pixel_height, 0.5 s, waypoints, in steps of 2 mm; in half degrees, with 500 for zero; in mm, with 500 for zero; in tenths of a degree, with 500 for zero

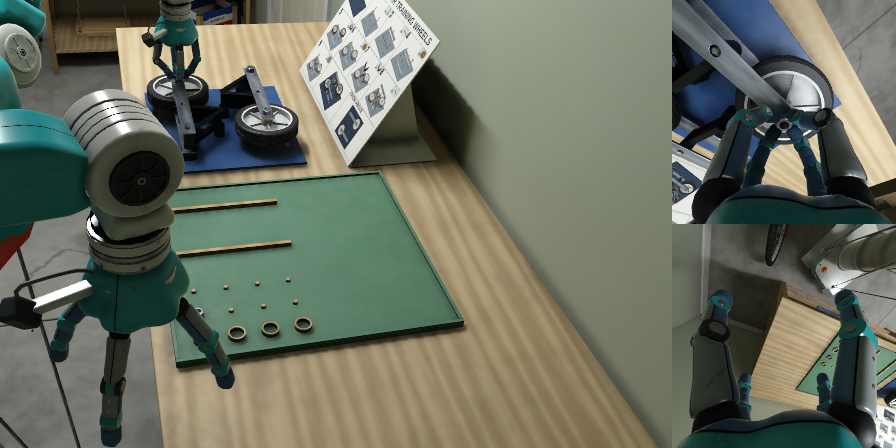R -124 503 439, -1 100 0, 12 0 99, 126, tips 0 -73 123, 72 0 123, 0 72 123, -72 0 123. L -265 733 1422, -1 100 1, -95 -1 -31, 13, tips 0 13 123, 13 0 122, 0 -13 123, -13 0 122. Base. Camera 1677, 5 61 79, 100 -9 0

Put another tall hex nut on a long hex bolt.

R141363587 L177074471500500500487t500491496i488501494m500514493r512501494 B500500500
